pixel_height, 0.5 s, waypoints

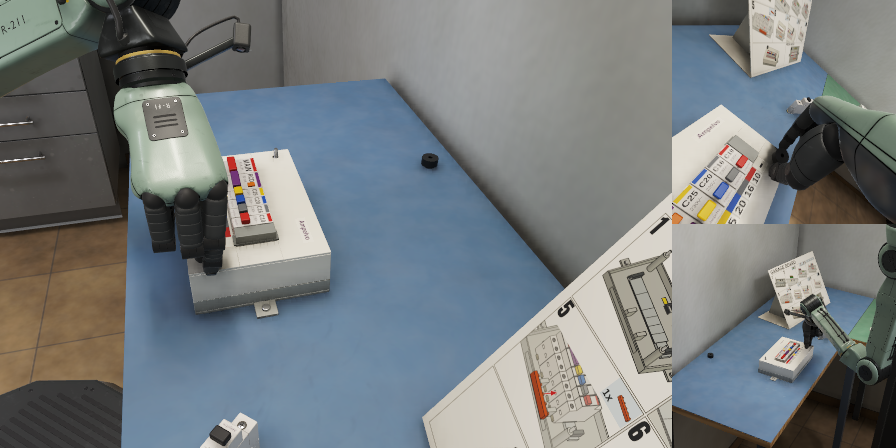R -123 369 435, 0 100 0, 35 0 -94, 15, tips 20 31 149, 21 77 151, 8 54 85, -13 51 75. Base. Camera 451, 2 61 79, 100 -3 0

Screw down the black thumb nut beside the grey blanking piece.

R204246082500500500485t485514499i515487499m500500500r500500500 B500500500
